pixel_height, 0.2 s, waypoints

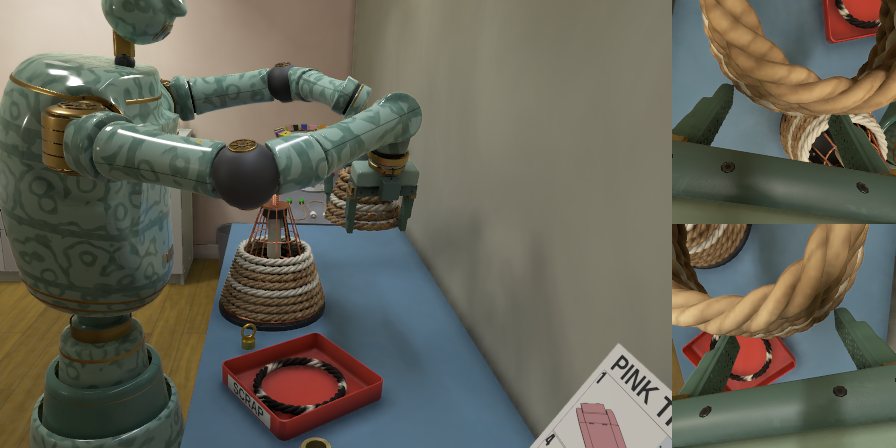R 92 324 1010, -5 96 26, 97 -2 24, 90. L 55 324 1155, 8 96 -27, -97 1 -25, 90. Base. Camera 598, 2 31 95, 100 -6 0

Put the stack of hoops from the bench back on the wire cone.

R355207295503501502497 L339188296497502501498 B500500500
